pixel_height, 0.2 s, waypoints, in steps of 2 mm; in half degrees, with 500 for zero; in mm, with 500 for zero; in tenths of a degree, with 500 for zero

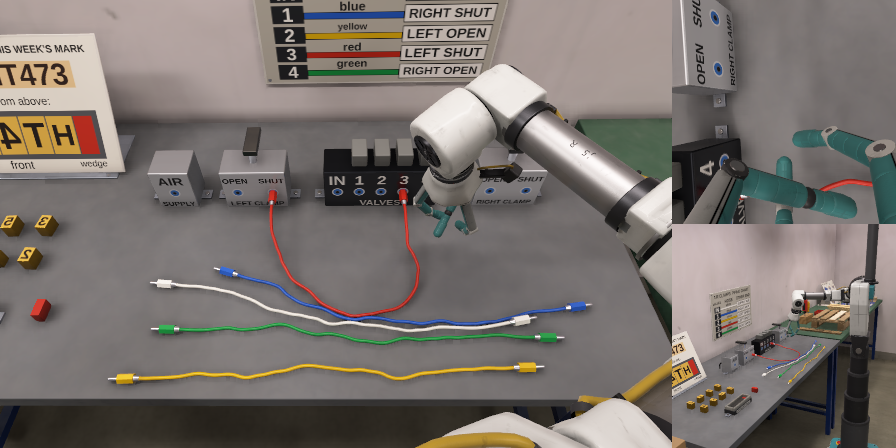R 196 639 531, 23 92 32, -55 39 -74, 44, tips 0 53 154, 14 8 200, -13 8 200. Base. Camera 1594, -1 78 63, 100 2 0

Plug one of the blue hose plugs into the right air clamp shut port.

R490234477499524500499t500500500i500500500m500500500 B500500500
